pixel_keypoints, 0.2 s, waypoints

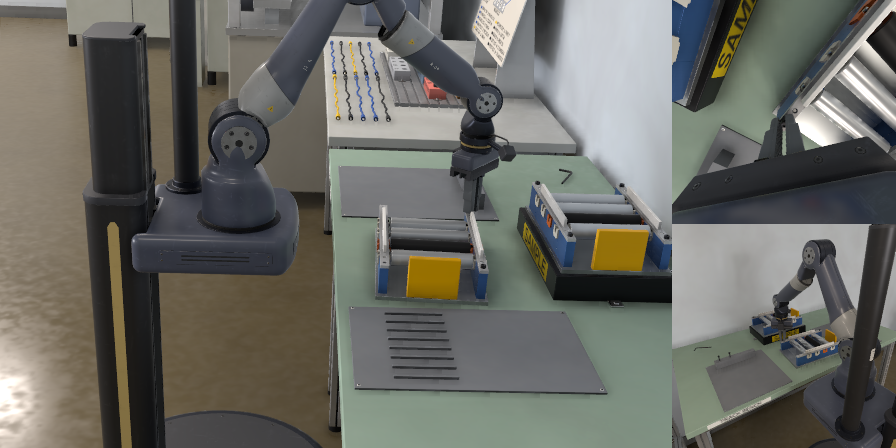R 272 -36 1820, -3 92 39, -62 29 -73, 8. Base. Camera 756, 4 -92 -40

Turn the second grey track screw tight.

R638387499637471496627473504 B500500500
